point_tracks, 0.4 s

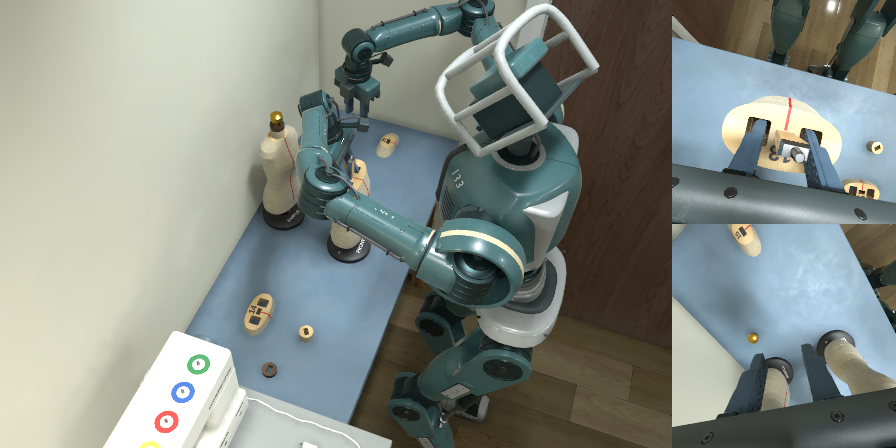R 51 -278 1865, 0 62 78, 71 55 -44, 38. L 34 -114 1756, 38 68 63, -34 73 -59, 38. Base. Camera 1567, 0 -63 -78
0: (356.3, 74.7, 1.771)
1: (347.2, 106.4, 1.877)
2: (363.8, 117.6, 1.852)
10: (329.9, 136.0, 1.681)
11: (345.1, 183.1, 1.739)
12: (353.3, 166.0, 1.773)
base: (0.000, 0.000, 0.000)

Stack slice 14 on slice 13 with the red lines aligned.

0: (356.3, 74.6, 1.771)
1: (347.2, 106.4, 1.877)
2: (363.8, 117.5, 1.852)
10: (323.1, 126.1, 1.663)
11: (338.6, 174.0, 1.721)
12: (347.0, 156.9, 1.755)
